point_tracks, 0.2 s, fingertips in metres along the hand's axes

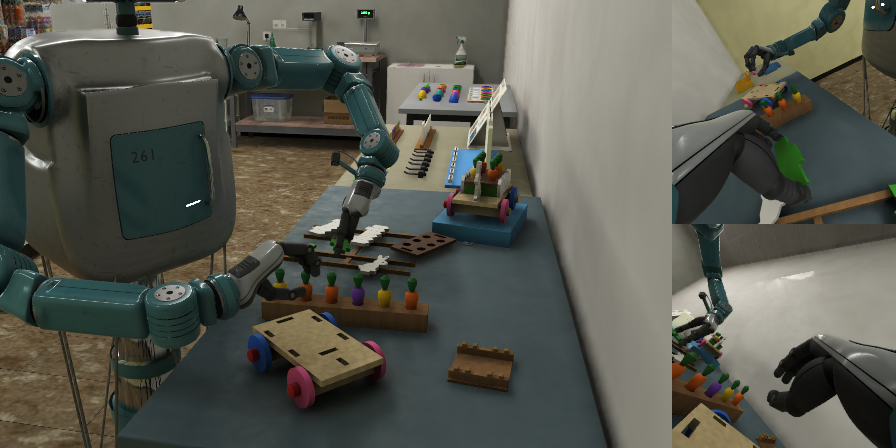R -48 86 1023, 68 33 65, 42 -91 2, 20, tips 16 29 123, 23 64 125, 6 65 124. L 10 39 1382, -31 91 27, 9 -26 96, 50, tips 16 -4 125, 16 -94 126, 6 -45 63. Base. Camera 1403, 0 -95 -32
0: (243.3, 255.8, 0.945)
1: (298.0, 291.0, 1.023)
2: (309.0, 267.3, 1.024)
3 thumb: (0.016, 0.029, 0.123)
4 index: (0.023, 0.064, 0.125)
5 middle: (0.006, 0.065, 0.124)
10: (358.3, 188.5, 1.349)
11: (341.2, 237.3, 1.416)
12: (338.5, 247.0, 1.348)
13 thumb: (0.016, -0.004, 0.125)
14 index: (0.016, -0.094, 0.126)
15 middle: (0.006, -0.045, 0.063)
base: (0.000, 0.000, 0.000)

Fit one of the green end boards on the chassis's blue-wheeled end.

0: (260.2, 236.3, 0.969)
1: (313.9, 269.1, 1.049)
2: (324.2, 243.9, 1.048)
3 thumb: (0.015, 0.026, 0.124)
4 index: (0.023, 0.067, 0.126)
5 middle: (0.006, 0.067, 0.125)
10: (372.5, 190.2, 1.310)
11: (342.7, 238.5, 1.360)
12: (344.9, 246.4, 1.307)
13 thumb: (0.016, -0.017, 0.125)
14 index: (0.016, -0.082, 0.128)
